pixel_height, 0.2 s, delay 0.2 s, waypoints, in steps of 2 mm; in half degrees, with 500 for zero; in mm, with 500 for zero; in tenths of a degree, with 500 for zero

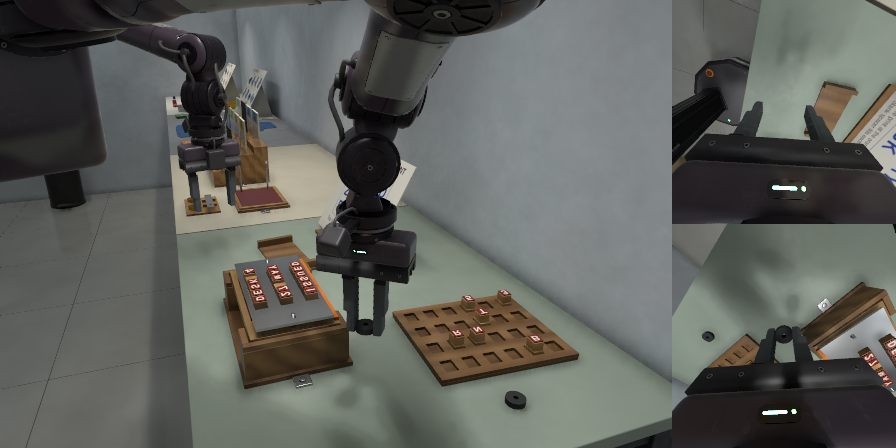R 33 335 532, 0 100 0, -94 0 34, 23. L -250 311 947, 0 100 0, 85 0 53, 60. Base. Camera 1203, 0 36 93, 100 1 0

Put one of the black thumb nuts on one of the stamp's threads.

R349311438500450500478 L214201446 B501500500
